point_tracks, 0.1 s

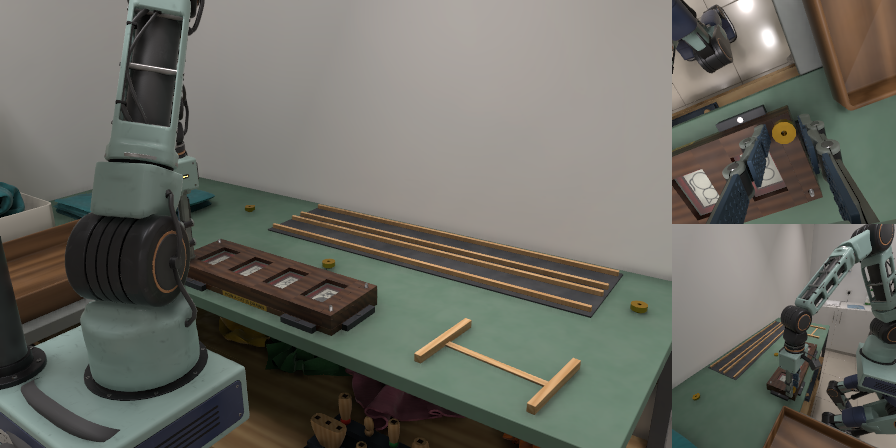R -306 45 1200, 3 93 36, -71 -23 66, 37. Base. Camera 512, -3 -94 -35
0: (171.8, 187.5, 1.158)
1: (187.4, 249.6, 1.181)
2: (171.5, 242.1, 1.219)
base: (0.000, 0.000, 0.000)

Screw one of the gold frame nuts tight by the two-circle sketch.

0: (172.0, 187.5, 1.158)
1: (188.0, 247.3, 1.192)
2: (170.8, 244.4, 1.208)
